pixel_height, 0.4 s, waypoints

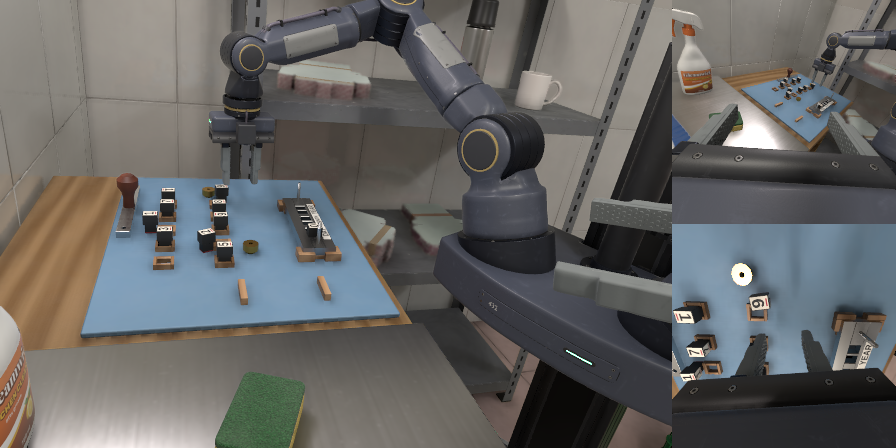R -143 338 887, 1 100 0, 93 0 37, 42. L 222 154 348, -79 18 59, 57 -15 81, 110. Base. Camera 416, 5 42 91, 99 -12 0

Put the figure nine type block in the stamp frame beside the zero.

R221172070501497501500 L590240262 B500500500
